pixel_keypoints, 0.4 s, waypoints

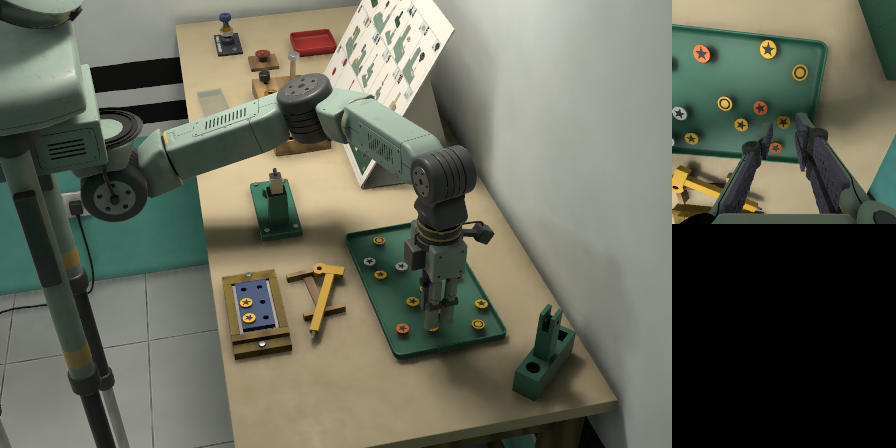R 149 129 1284, 2 79 61, 34 57 -75, 28. Base. Camera 939, -2 -79 -61

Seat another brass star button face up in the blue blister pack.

R598552514587627512602655513 B500500500
